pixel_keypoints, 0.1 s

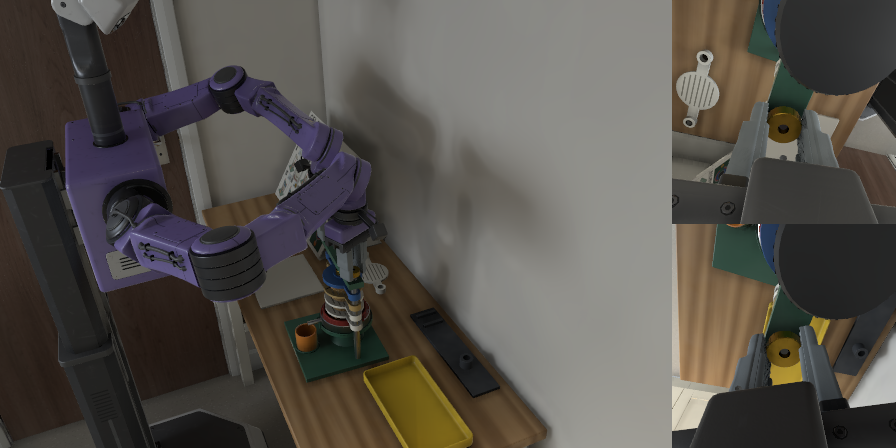R 34 91 1227, 6 85 52, 69 -41 59, 27. L -14 16 1354, 6 85 52, -90 28 -35, 27. Base. Camera 974, -6 -85 -52

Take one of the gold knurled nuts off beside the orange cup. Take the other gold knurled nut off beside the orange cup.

R513491501515576499518559503 L489438500489516496497503505
